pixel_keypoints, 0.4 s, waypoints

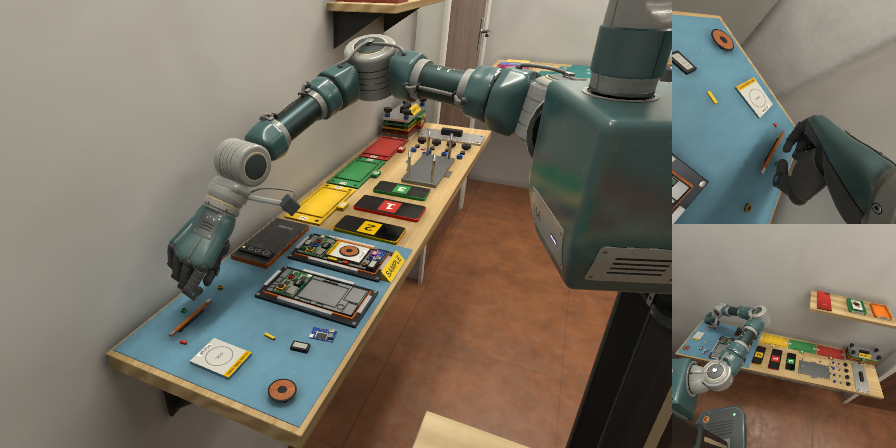R -223 109 797, -27 79 54, -32 46 -83, 3, tips 18 34 106, 18 61 108, 7 43 75, -10 40 66, -21 40 59. Base. Camera 1325, 0 -88 -48

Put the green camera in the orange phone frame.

R361518492354594496344608490t500499501i501500501m500500500r500500500l500500500 B500500500
